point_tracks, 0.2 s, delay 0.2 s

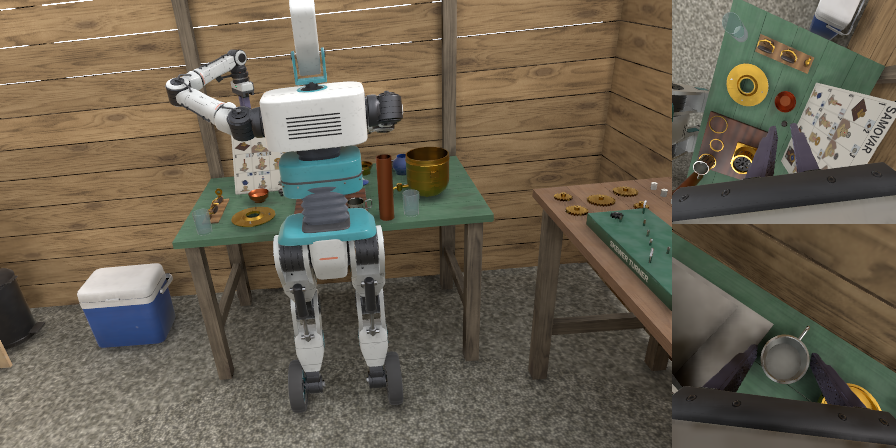R 6 -267 2443, -14 59 79, 89 -28 36, 93. L -362 -420 2095, 10 89 45, -50 -34 79, 24. Base. Camera 1619, -10 -89 -45
0: (339.9, 150.0, 2.347)
1: (325.8, 170.4, 2.422)
2: (346.6, 164.8, 2.463)
10: (242.1, 92.3, 2.042)
11: (245.5, 120.5, 2.113)
12: (249.3, 122.4, 2.078)
base: (0.000, 0.000, 0.000)

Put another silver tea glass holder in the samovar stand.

0: (339.7, 150.7, 2.352)
1: (328.2, 170.4, 2.432)
2: (344.0, 166.0, 2.463)
10: (242.1, 92.3, 2.042)
11: (245.5, 120.5, 2.113)
12: (249.4, 122.4, 2.078)
